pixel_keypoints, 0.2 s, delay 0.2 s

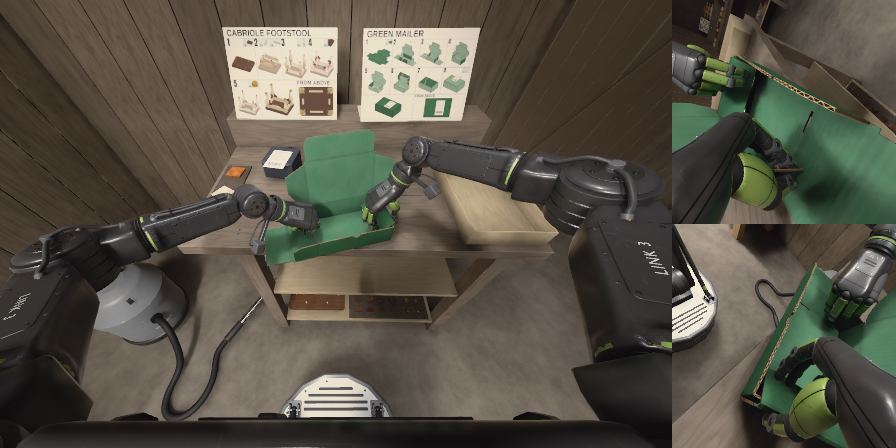R 137 -6 660, 20 60 78, -95 30 2, 37, tips 15 16 125, 24 69 125, 6 68 122, -10 42 60, -22 40 54. L -87 17 691, 1 27 96, -100 -2 2, 0, tips 14 -33 124, 22 -44 123, 5 -46 122, -10 -44 55, -22 -42 51. Base. Head 0 49. Camera 1409, 0 -66 -75

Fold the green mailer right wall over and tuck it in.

R538461519551496513538504516t501524495i499496499m500500502r500500500l500500499 L465495514468512511474512511t507459478i495515491m499512492r500500501l501501500 B500500500 E500499
